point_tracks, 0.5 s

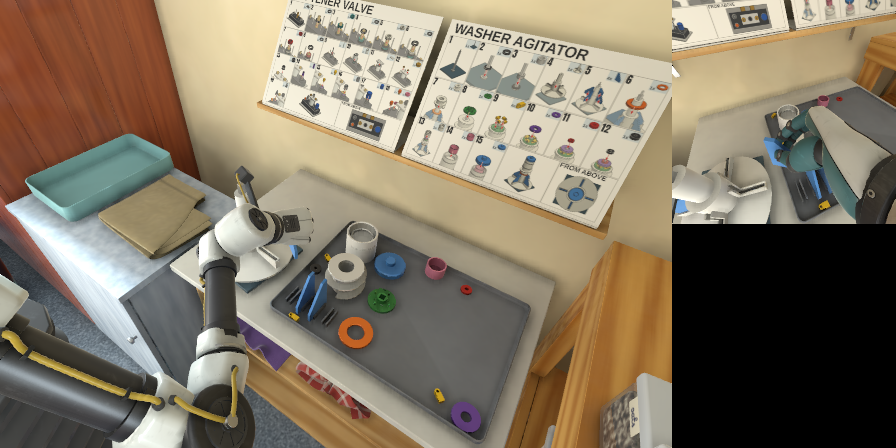R -106 -1 856, -23 13 96, 95 -19 25, 2, tips 15 39 124, 24 55 125, 6 56 125, -10 43 56, -22 42 51. Base. Camera 820, 3 -73 -68
0: (295.3, 215.0, 0.741)
1: (284.1, 223.7, 0.854)
2: (293.4, 221.9, 0.859)
3: (0.015, 0.039, 0.124)
4: (0.024, 0.055, 0.125)
5: (0.006, 0.056, 0.125)
6: (-0.010, 0.043, 0.056)
7: (-0.022, 0.042, 0.051)
base: (0.000, 0.000, 0.000)

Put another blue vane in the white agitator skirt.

0: (284.0, 197.6, 0.793)
1: (264.2, 211.7, 0.893)
2: (271.4, 208.4, 0.903)
3: (0.017, 0.057, 0.117)
4: (0.022, 0.046, 0.122)
5: (0.005, 0.048, 0.121)
7: (-0.021, 0.042, 0.051)
